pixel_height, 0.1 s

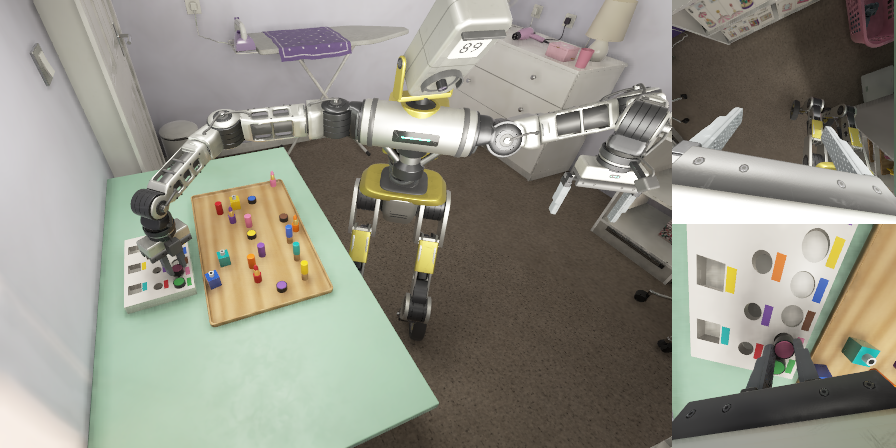R -398 723 625, 0 100 0, 60 0 80, 27. L 550 484 596, 0 100 0, -98 0 19, 110. Base. Camera 781, 2 67 74, 100 -3 0

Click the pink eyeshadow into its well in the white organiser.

R175265057500500500474 B500500500
